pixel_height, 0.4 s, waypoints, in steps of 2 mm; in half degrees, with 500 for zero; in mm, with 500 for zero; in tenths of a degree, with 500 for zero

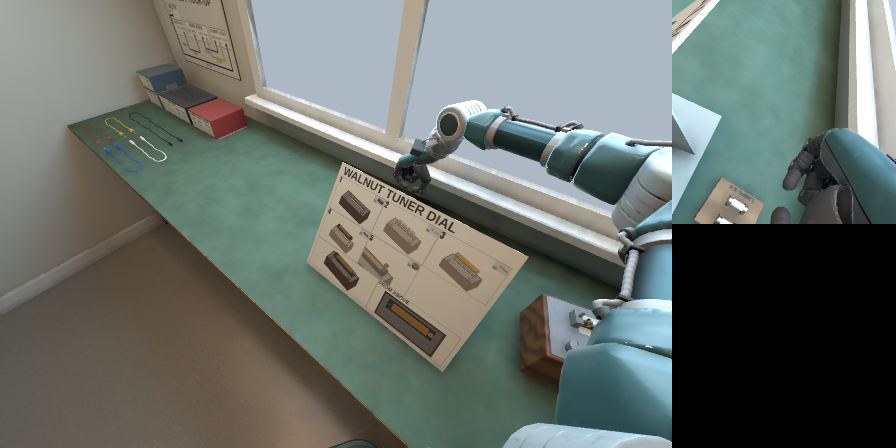R 197 456 545, 12 98 -17, -57 20 79, 7, tips 18 31 106, 18 63 108, 7 44 74, -10 40 66, -21 39 59. Base. Camera 1433, 0 73 68, 100 0 0

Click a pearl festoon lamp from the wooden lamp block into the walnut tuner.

R410207448500499500501t500501500i500500500m500500500r500500500l500500500 B500500500
